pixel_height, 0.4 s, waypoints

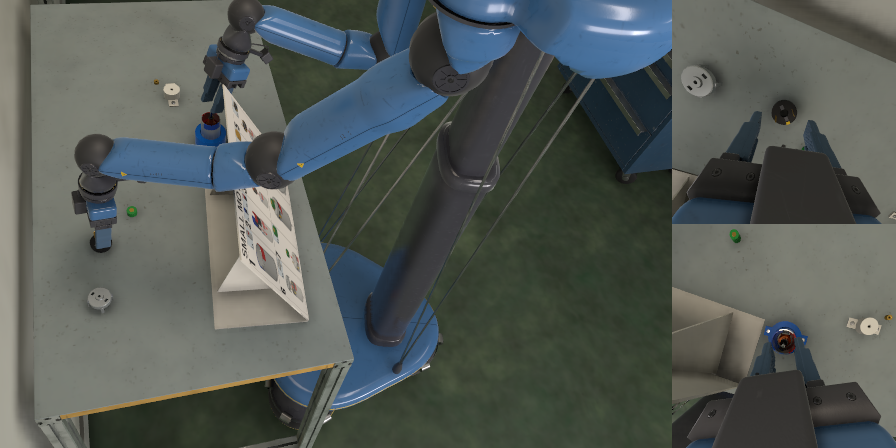R -107 1052 1042, -27 94 -21, -63 0 78, 30. L -301 1135 732, -11 99 -4, -40 0 92, 62. Base. Camera 1198, 13 81 57, 99 -16 0

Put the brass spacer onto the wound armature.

R201083167503513495500 L098227063 B500500500
